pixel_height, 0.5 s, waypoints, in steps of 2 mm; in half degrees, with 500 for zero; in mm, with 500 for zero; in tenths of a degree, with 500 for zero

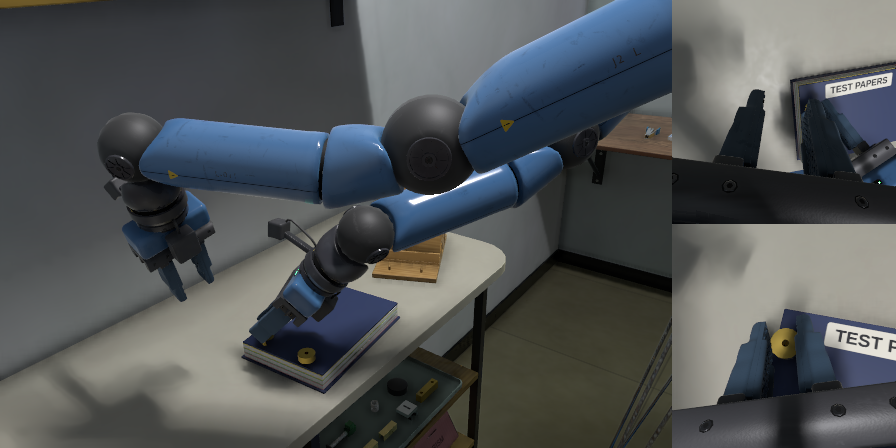R -131 471 701, -68 71 16, 24 0 97, 22. L -219 372 670, 5 94 33, 76 -25 60, 33. Base. Camera 1336, -2 41 91, 100 5 0

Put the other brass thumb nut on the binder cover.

R263330427500500500478 L190280482
